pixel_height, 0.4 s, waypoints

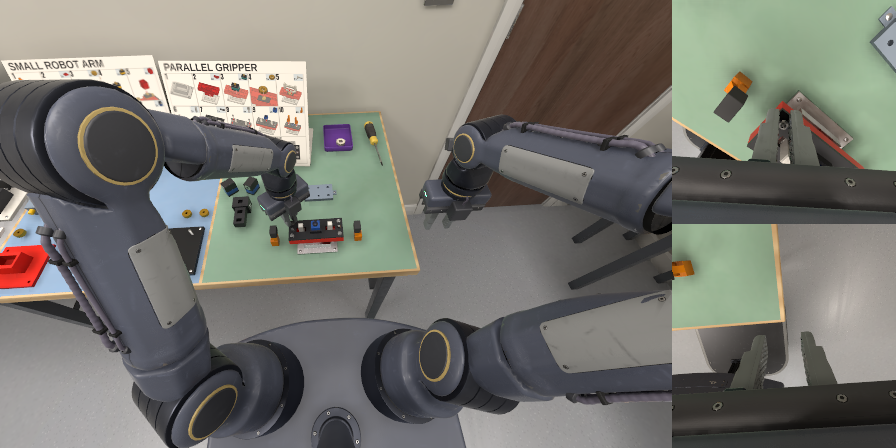R 221 498 313, 0 100 0, 100 0 7, 32. L -119 592 382, 0 100 0, 76 0 65, 9. Base. Head -4 58. Camera 670, 0 85 53, 100 0 0

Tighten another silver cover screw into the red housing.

R437222172500500500500 L291218077500608500497
